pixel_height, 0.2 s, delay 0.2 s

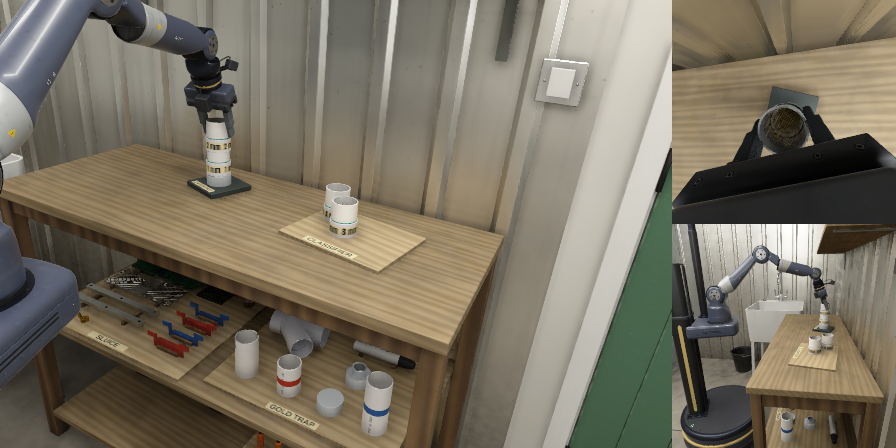R -271 334 1255, 10 94 34, 95 0 -30, 55. Base. Camera 490, 3 42 91, 100 -7 0

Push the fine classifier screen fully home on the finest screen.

R218133145500500499490 B500500500
